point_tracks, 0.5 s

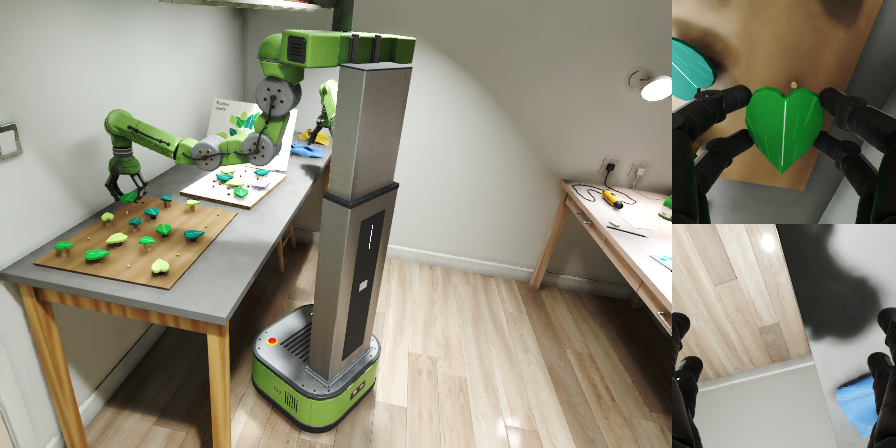R -53 -373 1987, -10 89 45, -90 -28 35, 126, tips 18 -74 147, 18 74 147, -18 74 147, -18 -74 147. L -712 -94 1442, -11 88 45, -99 -8 -8, 46, tips 18 31 146, 18 -31 147, -18 -30 146, -18 31 146. Base. Camera 714, 10 -89 -45
0: (326.1, 119.0, 1.933)
1: (337.6, 147.7, 1.962)
2: (310.2, 141.0, 2.012)
3: (0.018, -0.074, 0.147)
4: (0.018, 0.074, 0.147)
5: (-0.018, 0.074, 0.147)
6: (-0.018, -0.074, 0.147)
10: (123.5, 162.4, 1.387)
11: (117.8, 194.8, 1.439)
12: (137.6, 196.4, 1.444)
13: (0.018, 0.031, 0.146)
14: (0.018, -0.031, 0.147)
15: (-0.018, -0.030, 0.146)
16: (-0.018, 0.031, 0.146)
base: (0.000, 0.000, 0.000)

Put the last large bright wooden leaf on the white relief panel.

0: (326.2, 119.1, 1.933)
1: (337.7, 147.7, 1.962)
2: (310.3, 141.1, 2.013)
10: (156.0, 151.3, 1.476)
11: (151.8, 182.3, 1.529)
12: (166.0, 183.7, 1.531)
13: (0.018, 0.029, 0.146)
14: (0.018, -0.026, 0.146)
15: (-0.018, -0.025, 0.146)
16: (-0.018, 0.027, 0.145)
